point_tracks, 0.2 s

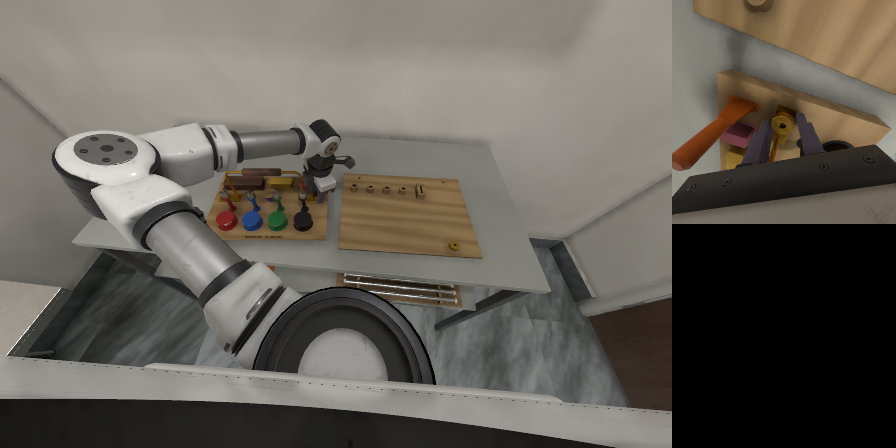R -59 -94 712, -13 45 88, 47 81 -35, 35. Base. Head 4 56. Camera 599, 0 -56 -83
0: (318.9, 168.0, 0.606)
1: (312.6, 186.8, 0.721)
2: (320.2, 199.9, 0.702)
base: (0.000, 0.000, 0.000)
head: (0.068, 0.977)

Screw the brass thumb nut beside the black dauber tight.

0: (318.7, 168.2, 0.606)
1: (312.5, 188.7, 0.718)
2: (320.1, 197.9, 0.706)
